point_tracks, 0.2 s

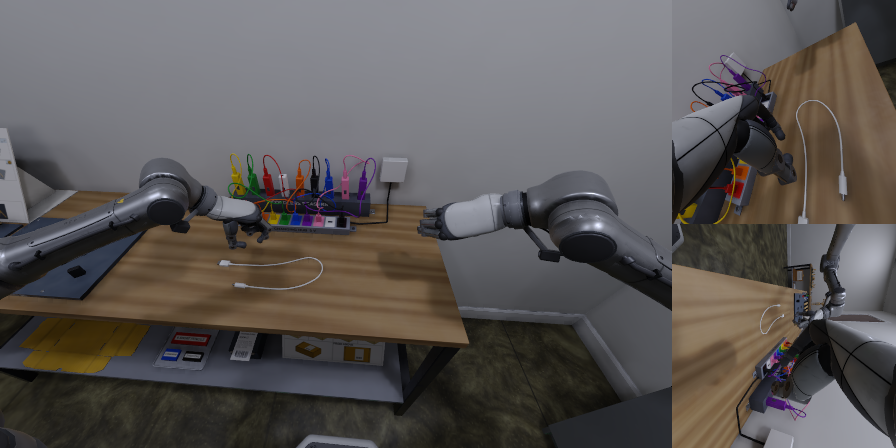R 212 6 543, -20 1 98, -96 18 -20, 15, tips 15 29 134, 16 73 136, 7 47 80, -11 43 71. L -213 50 621, 1 74 68, -90 30 -32, 13, tips 16 -30 122, 18 -72 124, 7 -47 80, -11 -43 72. Base. Head 4 42. Camera 556, 0 -74 -67
0: (470.8, 225.5, 0.425)
1: (437.5, 224.3, 0.546)
2: (423.6, 227.2, 0.539)
3: (0.015, 0.029, 0.134)
4: (0.016, 0.073, 0.136)
5: (0.007, 0.047, 0.080)
6: (-0.011, 0.043, 0.071)
10: (238.1, 205.6, 0.540)
11: (244.5, 244.9, 0.615)
12: (257.5, 240.6, 0.626)
13: (0.016, -0.030, 0.122)
14: (0.018, -0.072, 0.124)
15: (0.007, -0.047, 0.080)
16: (-0.011, -0.043, 0.072)
base: (0.000, 0.000, 0.000)
head: (0.074, 0.737)

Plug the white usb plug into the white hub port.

0: (460.9, 224.9, 0.426)
1: (430.0, 223.8, 0.547)
2: (415.9, 226.7, 0.541)
3: (0.015, 0.028, 0.134)
4: (0.016, 0.072, 0.135)
10: (223.4, 203.6, 0.544)
11: (231.5, 243.5, 0.618)
12: (244.1, 238.1, 0.632)
13: (0.017, -0.030, 0.122)
16: (-0.011, -0.044, 0.071)
head: (0.073, 0.737)
